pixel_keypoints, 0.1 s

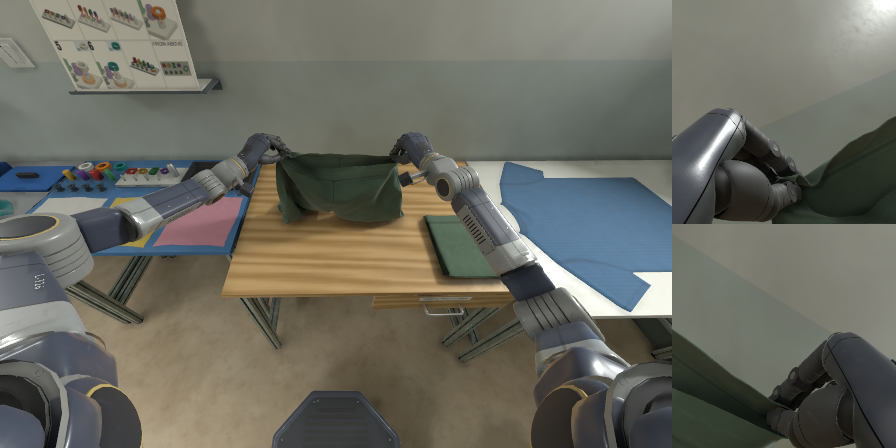R 174 -206 710, -28 -4 96, -16 -98 -9, 0, tips 15 39 125, 22 49 125, 6 49 126, -12 47 122, -28 49 110. L -151 -210 708, 59 -12 80, -26 91 32, 0, tips 15 -41 125, 22 -53 126, 3 -50 125, -12 -47 122, -28 -48 110. Base. Head 0 49. Camera 826, 0 -66 -75

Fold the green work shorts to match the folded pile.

R583393505559415504558401504t505536481i497480490m499489493r500500500 L414400506448413506449403507t505463480i496523489m502509495 B500500500 E500500
